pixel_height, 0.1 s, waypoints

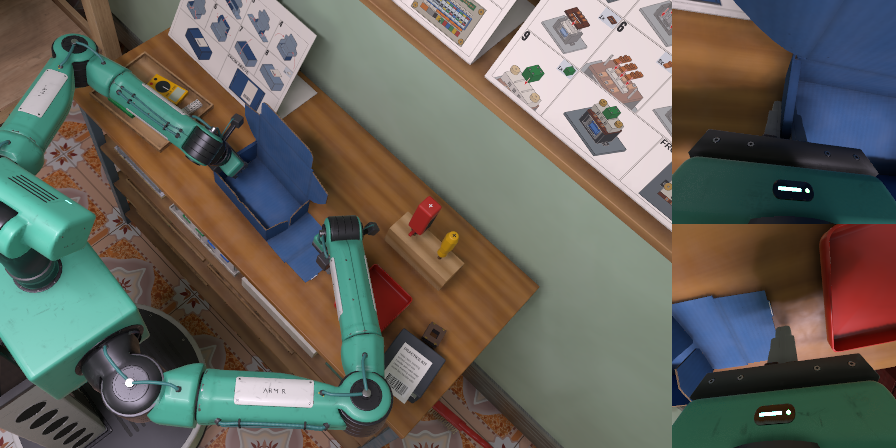R 174 1413 567, 0 100 0, 64 0 -77, 0. L -60 1426 855, 39 86 33, 65 0 -76, 9. Base. Camera 1446, 12 89 43, 99 -13 0

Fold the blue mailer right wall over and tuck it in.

R326269010500501501500 L240162015502501499497 B500500499
